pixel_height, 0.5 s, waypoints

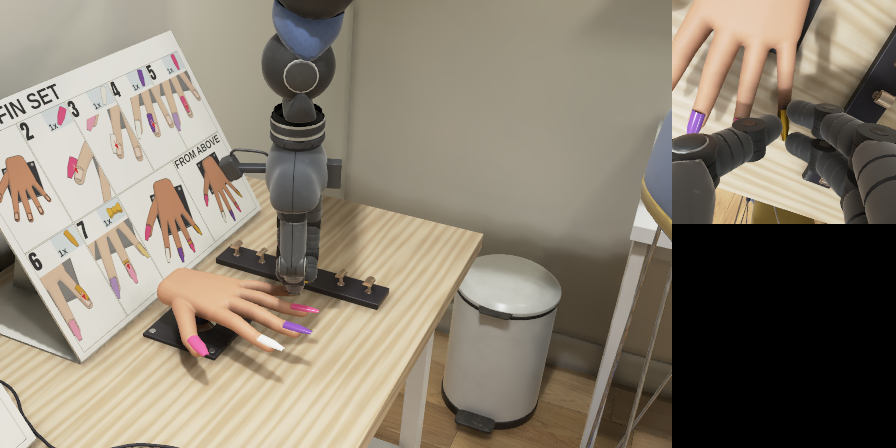R -29 524 806, 0 100 4, 4 -4 100, 2, tips 0 -13 177, 15 11 178, -15 12 178. Base. Camera 599, 2 49 87, 100 -4 0

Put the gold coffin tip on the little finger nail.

R295278065500502500498t500503499i500497499m500498499 B500500500
